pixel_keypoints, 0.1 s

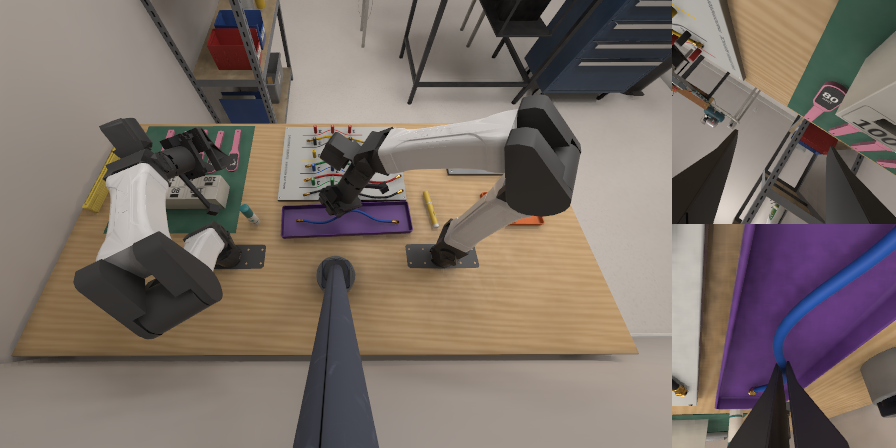R 10 -28 645, -45 59 67, 55 78 -32, 5. L -322 -164 622, 24 -52 82, -92 14 36, 75. Camera 609, 0 -39 -92

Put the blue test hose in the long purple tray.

R523444522500484517504490521
